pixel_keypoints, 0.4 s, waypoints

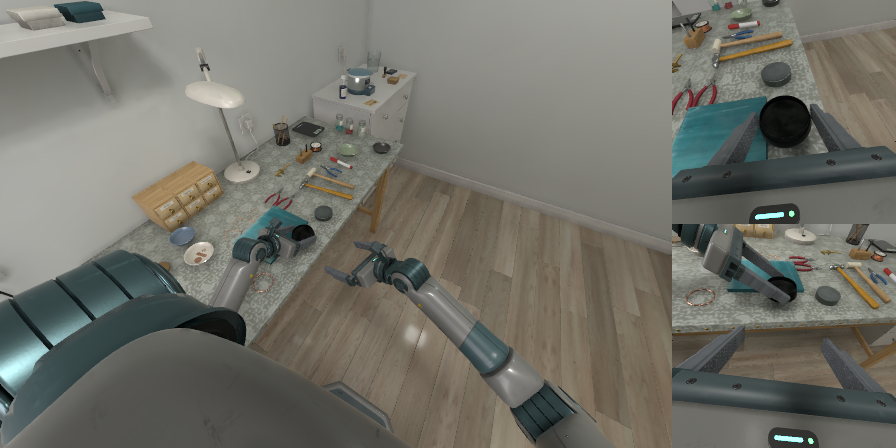R 25 107 779, -59 -7 81, 71 -53 47, 128. L -123 36 877, 42 -15 89, 85 40 -34, 86. Camera 733, 0 -66 -76

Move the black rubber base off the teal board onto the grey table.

R532559501490568502521528501 L456535519486533514465515513
